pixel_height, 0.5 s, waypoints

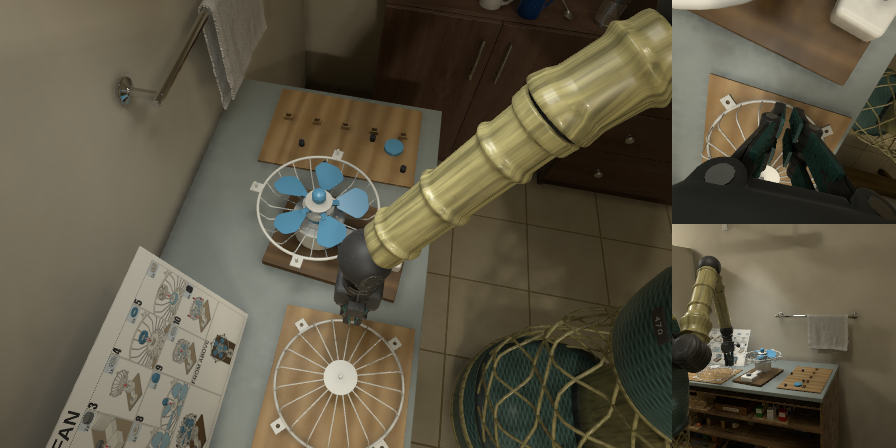R 68 839 295, 0 100 -1, 99 0 -17, 9. Base. Camera 939, 3 86 50, 100 -4 0

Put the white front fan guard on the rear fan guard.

R349319026501502500501 B500500500
